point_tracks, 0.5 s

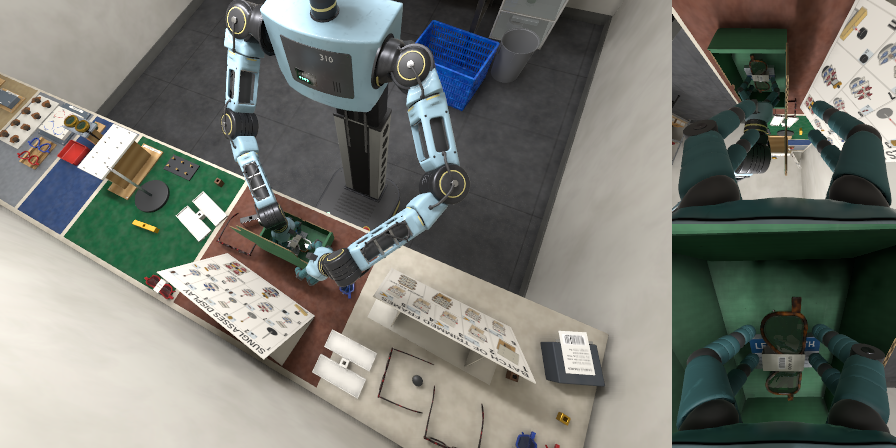R -172 51 1153, 11 35 93, 46 -85 26, 58, tips 18 -37 131, 19 37 131, -19 37 131, -19 -38 131. L -77 110 903, -42 5 91, -45 85 -26, 58, tips 19 37 131, 19 -37 131, -19 -37 131, -19 37 131. Base. Camera 1112, -11 -35 -93
0: (280.0, 225.7, 1.041)
1: (283.6, 245.6, 1.143)
2: (294.0, 227.6, 1.163)
3: (0.018, -0.037, 0.131)
4: (0.019, 0.037, 0.131)
5: (-0.019, 0.037, 0.131)
6: (-0.019, -0.038, 0.131)
10: (324.8, 263.3, 0.794)
11: (302.3, 272.7, 0.892)
12: (315.1, 248.9, 0.913)
13: (0.019, 0.037, 0.131)
14: (0.019, -0.037, 0.131)
15: (-0.019, -0.037, 0.131)
16: (-0.019, 0.037, 0.131)
base: (0.000, 0.000, 0.000)

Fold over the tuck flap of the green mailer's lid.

0: (274.5, 216.0, 0.964)
1: (277.8, 239.6, 1.062)
2: (289.4, 220.6, 1.086)
3: (0.018, -0.038, 0.131)
4: (0.019, 0.038, 0.131)
6: (-0.019, -0.037, 0.131)
13: (0.019, 0.038, 0.131)
14: (0.019, -0.038, 0.131)
